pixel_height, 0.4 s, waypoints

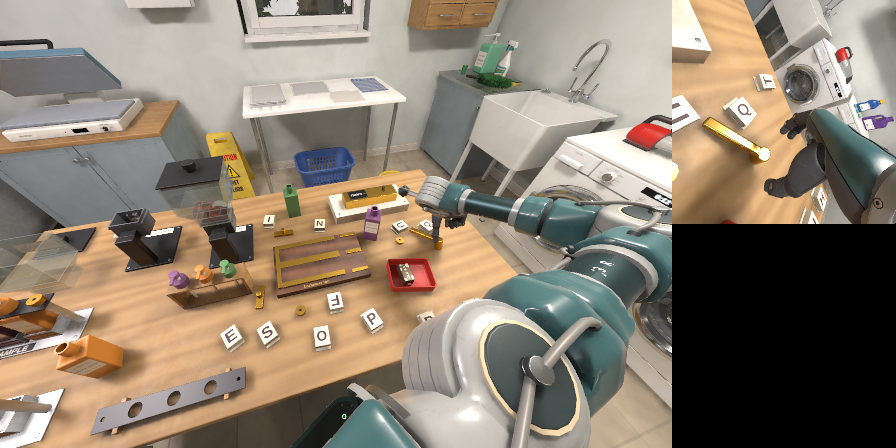R 346 550 476, 19 96 -19, 74 -1 68, 71, tips 15 4 124, 24 90 125, 7 90 126, -10 40 66, -22 39 60. Base. Head -41 47. Camera 635, 0 73 68, 100 0 0

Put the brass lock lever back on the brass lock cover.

R441231079500500500493t500505500i500494500m500494500r500500500l500500500 B500501500
